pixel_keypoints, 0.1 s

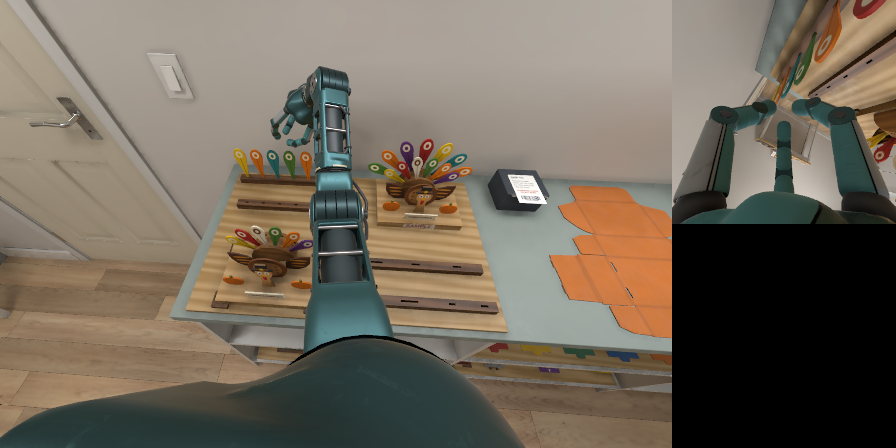R -139 -242 742, -57 38 73, -8 86 -51, 22, tips 0 -19 152, 17 10 152, -17 10 152. Base. Head 20 54. Camera 657, 0 -59 -80

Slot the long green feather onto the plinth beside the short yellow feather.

R471341538451377531449390537t500500501i500500500m500500500
